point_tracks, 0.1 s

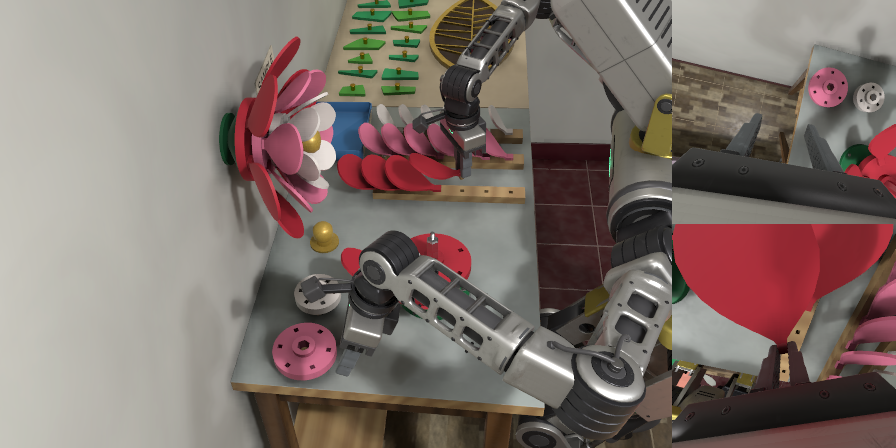R 265 -116 1507, 14 71 69, -33 -63 71, 13. L 17 184 1072, -24 66 71, 16 -69 70, 60. Base. Camera 1086, -10 -72 -69
0: (461.2, 120.9, 1.424)
1: (465.8, 171.9, 1.495)
2: (458.7, 163.0, 1.518)
10: (369.2, 299.8, 0.987)
11: (350.7, 326.0, 1.101)
12: (342.7, 370.0, 1.044)
base: (0.000, 0.000, 0.000)

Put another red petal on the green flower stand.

0: (461.1, 131.2, 1.374)
1: (466.8, 181.3, 1.450)
2: (455.4, 175.5, 1.466)
10: (369.1, 300.7, 0.988)
11: (350.7, 326.8, 1.101)
12: (342.7, 370.8, 1.045)
